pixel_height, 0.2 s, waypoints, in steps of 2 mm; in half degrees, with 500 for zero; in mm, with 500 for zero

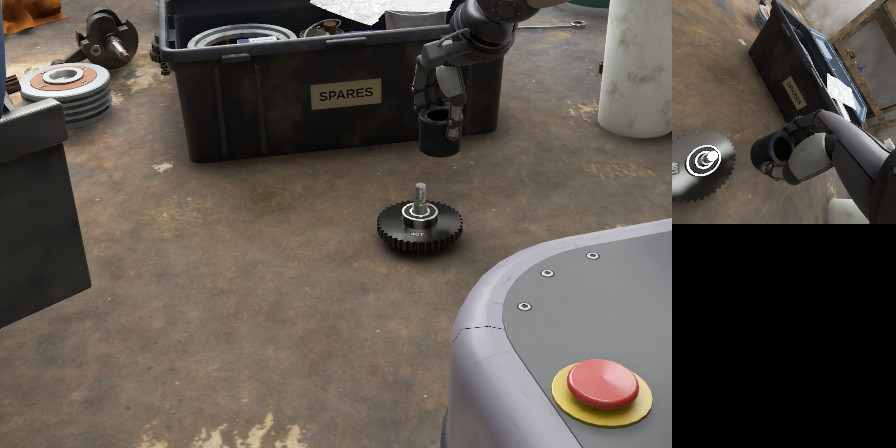R 97 447 965, -1 100 1, -45 -1 89, 39, tips 13 14 104, 18 65 105, 4 66 105, -10 59 103. Camera 561, -2 51 86, 100 4 0

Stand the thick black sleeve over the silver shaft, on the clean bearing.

R425122066499500500485t504534488i499478494m501487496r500499500
